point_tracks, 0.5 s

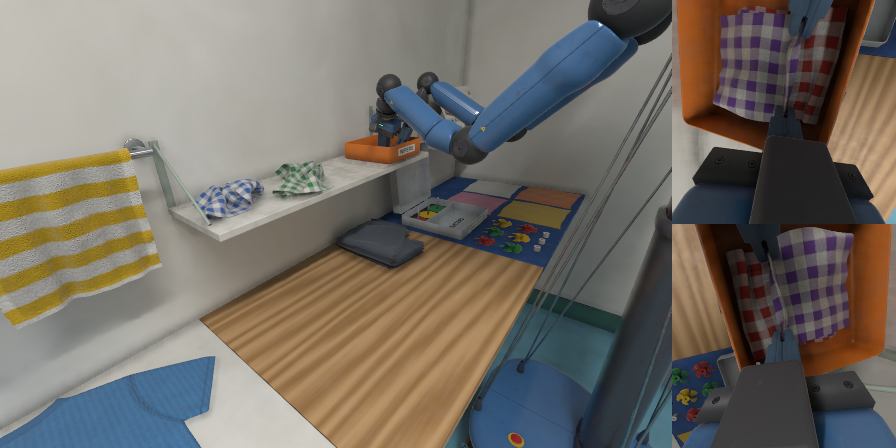R 247 -307 1201, -35 86 37, -72 -50 48, 4. L 169 -267 1125, 4 66 75, 72 50 -48, 4. Base. Camera 1408, -6 -91 -41
0: (413.9, 111.2, 1.156)
1: (402.5, 143.6, 1.195)
2: (397.4, 141.3, 1.206)
10: (385.1, 117.4, 1.035)
11: (385.1, 149.4, 1.119)
12: (379.8, 146.9, 1.130)
base: (0.000, 0.000, 0.000)

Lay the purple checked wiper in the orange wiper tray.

0: (413.5, 111.0, 1.158)
1: (404.1, 144.3, 1.192)
2: (395.1, 140.2, 1.212)
10: (384.8, 117.2, 1.036)
11: (386.8, 150.2, 1.116)
12: (377.5, 145.7, 1.136)
